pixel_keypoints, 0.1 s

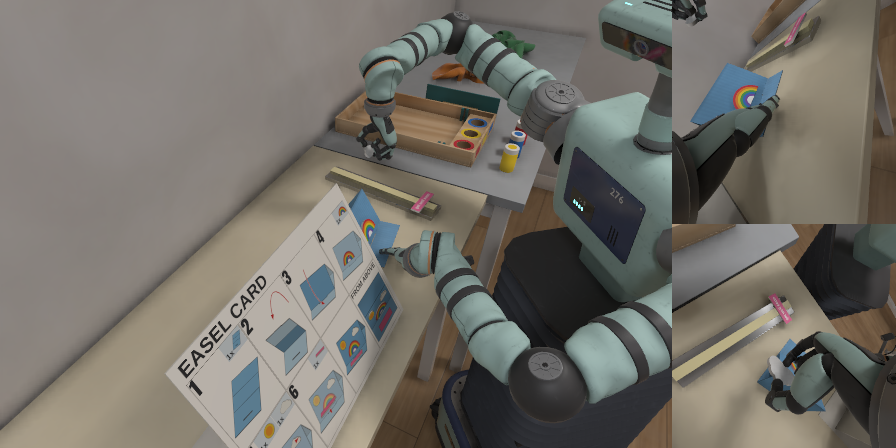R 73 -165 1064, -53 47 71, 74 67 11, 12, tips 14 22 91, 15 55 91, 5 38 53. L 149 124 1001, 0 76 65, 41 59 -69, 25, tips 46 -87 62, 22 -121 82, 4 -129 86. Base. Camera 737, 0 -76 -65

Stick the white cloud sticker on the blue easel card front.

R579398500534426490539436492t501513495i501490495m500500501 L571525508571596508564582499t500500500i500500500m500518516 B500500500
